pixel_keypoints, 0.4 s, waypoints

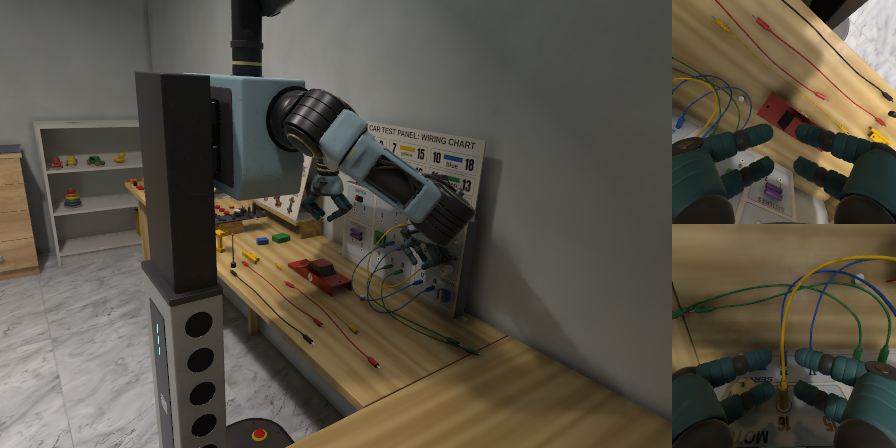R 231 118 1165, -4 95 32, -58 -28 76, 19, tips 19 -18 109, 19 17 109, -19 17 109, -19 -17 109. L -28 -6 1214, -5 95 31, -95 -15 29, 18, tips 19 17 109, 19 -17 109, -19 -17 109, -19 17 109. Base. Camera 593, 5 -95 -31

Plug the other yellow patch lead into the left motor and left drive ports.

R569489467569561463560551472t500500500i500501500m500501500r500499500 L490432499483494498493496500t500500500i500499500m500500500r500500500 B500500500
